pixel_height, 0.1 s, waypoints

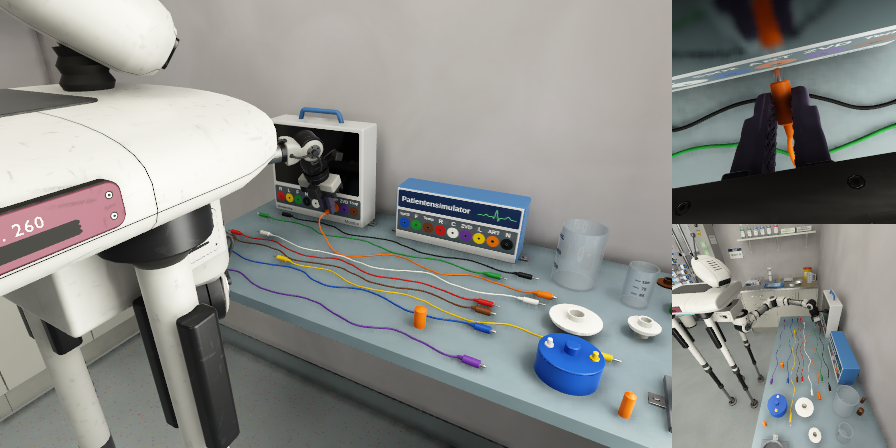R -31 477 1142, 20 91 35, 86 1 -52, 13. Base. Camera 535, -1 42 91, 100 2 0

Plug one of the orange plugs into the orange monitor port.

R330206059500500500487 B500500500
